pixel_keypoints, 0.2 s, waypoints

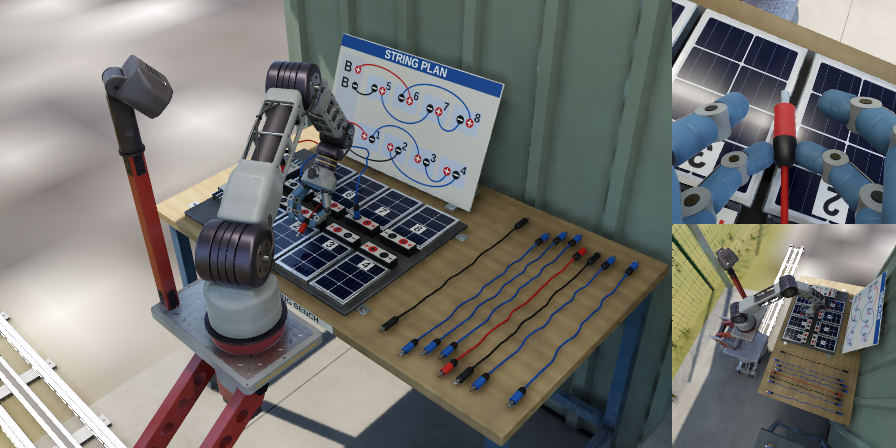R -84 -12 2032, -35 94 3, -90 -34 26, 43, tips 18 -29 147, 18 30 147, -18 14 145, -18 -14 145. Camera 1267, -6 -81 -58

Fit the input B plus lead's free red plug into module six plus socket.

R489423485479489501462474499t500500500i500500500m500482492r500518492
